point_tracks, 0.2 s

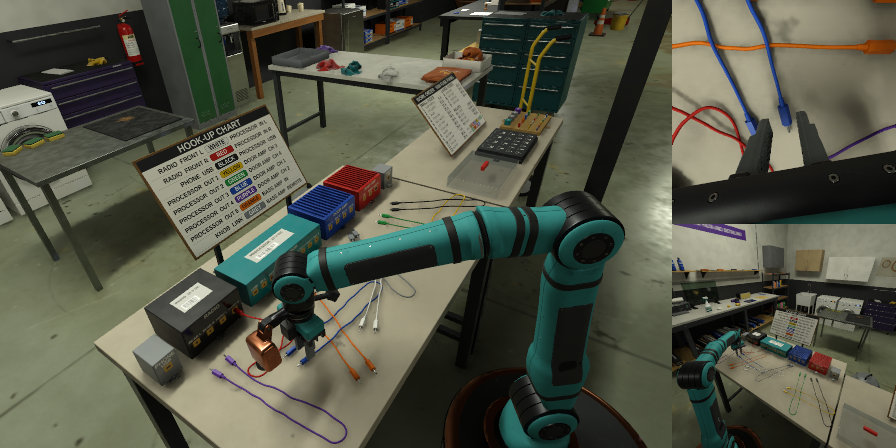R -72 291 945, 6 82 57, 68 39 -62, 28. Base. Camera 815, -5 -82 -57
0: (298.5, 312.0, 0.876)
1: (297.6, 341.9, 0.959)
2: (310.6, 353.7, 0.930)
base: (0.000, 0.000, 0.000)

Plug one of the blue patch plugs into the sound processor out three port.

0: (298.9, 318.0, 0.886)
1: (298.0, 347.0, 0.970)
2: (310.8, 358.9, 0.940)
